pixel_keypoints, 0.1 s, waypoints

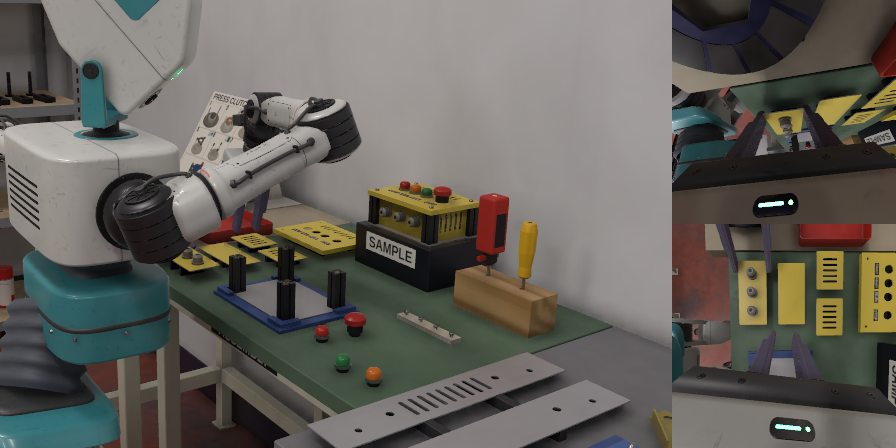R -181 1 1729, -20 84 51, 88 -7 47, 31. L -349 51 1845, 40 85 -34, 81 -15 57, 69. Base. Camera 598, 3 -96 -27

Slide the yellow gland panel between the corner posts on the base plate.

R474366496461454486482454480 L341449487386499484354524494 B500500500
